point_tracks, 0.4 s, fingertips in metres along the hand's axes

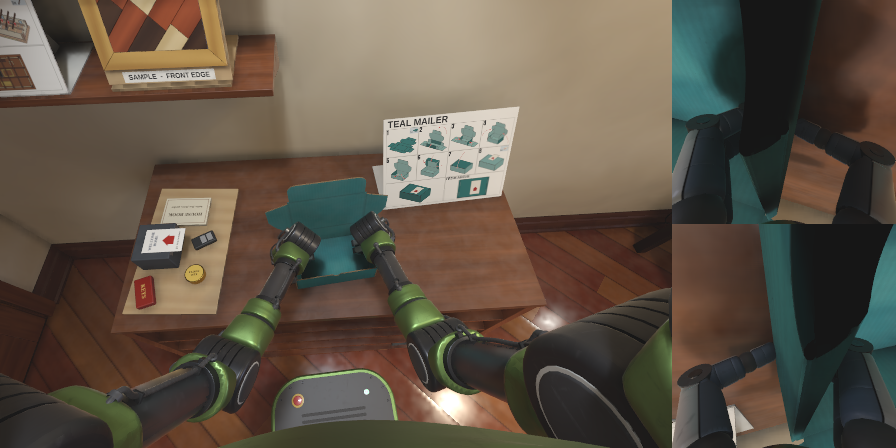R 93 77 1055, -26 30 92, -95 9 -30, 3, tips 0 -14 124, 12 6 129, -12 6 130. L -118 109 1032, 16 23 96, -97 22 11, 10, tips 0 17 125, 12 -10 128, -12 -10 128. Base. Camera 960, 0 -49 -87
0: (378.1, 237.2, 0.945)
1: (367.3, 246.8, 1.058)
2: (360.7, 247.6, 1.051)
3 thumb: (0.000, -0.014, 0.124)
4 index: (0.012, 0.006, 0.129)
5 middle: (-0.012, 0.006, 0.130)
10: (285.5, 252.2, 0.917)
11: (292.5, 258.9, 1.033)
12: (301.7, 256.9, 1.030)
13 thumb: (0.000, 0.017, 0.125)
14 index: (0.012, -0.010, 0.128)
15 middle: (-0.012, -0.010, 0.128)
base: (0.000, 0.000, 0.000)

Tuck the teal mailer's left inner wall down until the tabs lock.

0: (377.8, 237.7, 0.945)
1: (366.6, 247.1, 1.058)
2: (360.8, 247.8, 1.052)
3 thumb: (0.000, -0.001, 0.114)
4 index: (0.012, 0.002, 0.130)
5 middle: (-0.012, -0.005, 0.123)
10: (285.5, 251.7, 0.918)
11: (294.1, 258.1, 1.034)
12: (300.2, 256.8, 1.032)
13 thumb: (0.000, 0.005, 0.121)
14 index: (0.012, 0.000, 0.123)
15 middle: (-0.012, 0.003, 0.122)
